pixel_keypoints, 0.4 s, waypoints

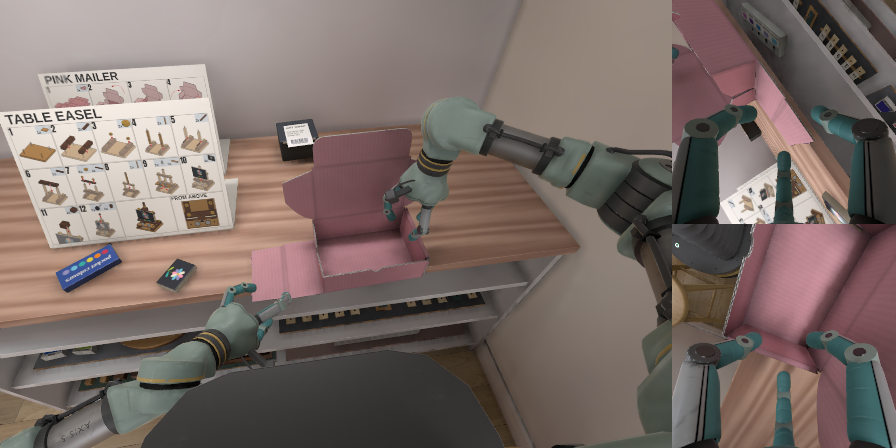R 158 -4 685, -11 67 74, -9 -75 66, 58, tips 0 -37 146, 32 19 147, -32 18 147. L -138 159 633, 34 -21 92, -7 97 24, 70, tips 0 43 147, 37 -21 146, -38 -22 147. Base. Head -8 49. Camera 1404, 0 -66 -75

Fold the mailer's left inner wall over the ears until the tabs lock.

R567435507570516513544480503t500500500i500500500m499501499 L392664502429644501431588502t500500500i500500500m500500500 B500500500
